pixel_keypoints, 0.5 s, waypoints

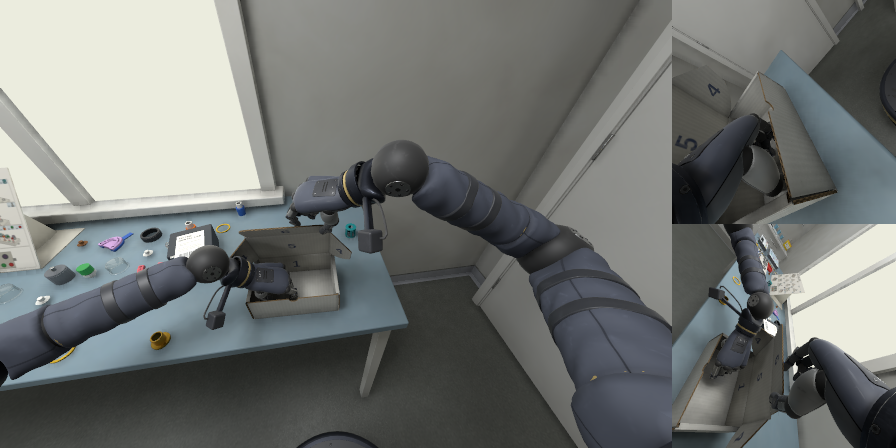R -52 5 454, -16 46 87, -97 -25 -4, 23, tips 15 21 124, 15 74 125, 6 43 70, -10 41 61, -21 40 56. L -149 195 597, -4 59 81, -99 10 -11, 26, tips 14 -19 123, 14 -77 125, 6 -44 73, -10 -41 65, -22 -39 59. Base. Camera 551, 0 -76 -65

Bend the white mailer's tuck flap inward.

R529474490535535469511535473t499498500i500501500m500500504r500500503l500500504 L436585521433613514453610517t502503501i501499501m500500500r500500499l500500500 B500500500
